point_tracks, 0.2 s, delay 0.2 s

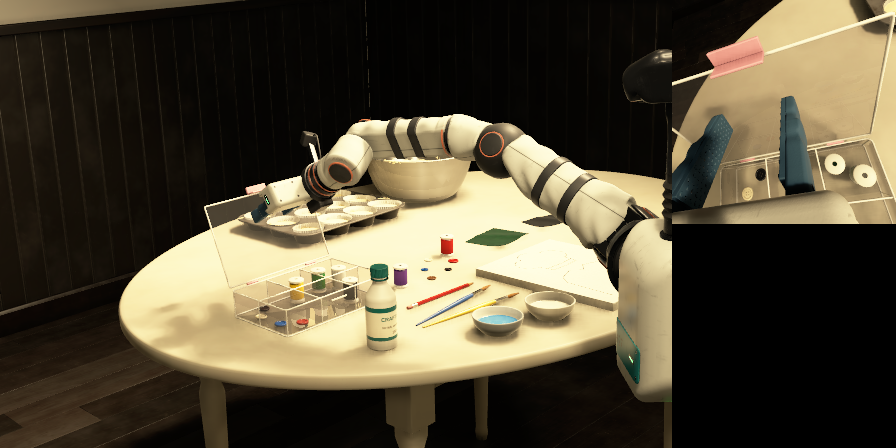R -95 -30 1830, -55 36 75, 73 -23 65, 56. Camera 638, -5 -96 -28
0: (318.6, 181.0, 1.740)
1: (267.2, 211.3, 1.806)
2: (298.8, 202.4, 1.855)

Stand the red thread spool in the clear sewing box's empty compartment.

0: (321.0, 180.3, 1.731)
1: (271.9, 211.1, 1.801)
2: (302.9, 203.0, 1.845)
